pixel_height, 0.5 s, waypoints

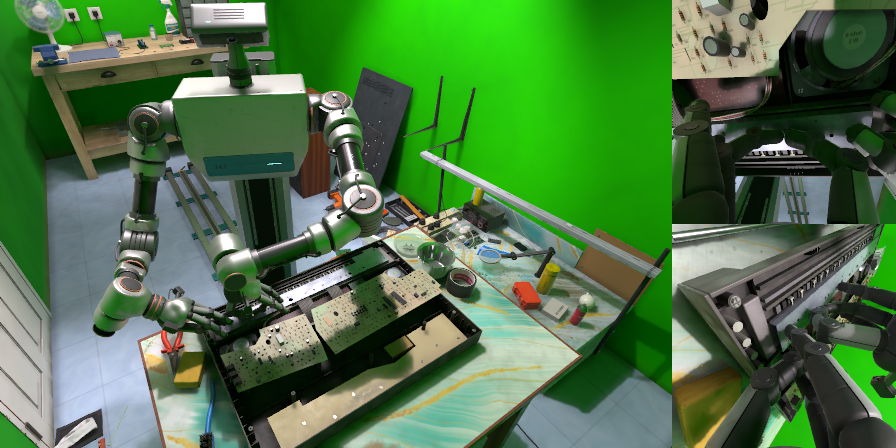R -307 817 615, 78 62 8, 58 -76 28, 0, tips 0 26 136, 23 9 155, 0 34 156, -23 9 155. L -221 824 668, 12 99 4, -94 13 -30, 0, tips 0 10 130, 23 -87 141, 0 -8 131, -23 -79 145. Base. Camera 882, 0 61 79, 100 0 0

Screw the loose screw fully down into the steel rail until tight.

R216329061499500501500t500506495i500484495m500488499r500500500 L252314057500501501504t500502500i500500500m500497500r500500500 B500500500
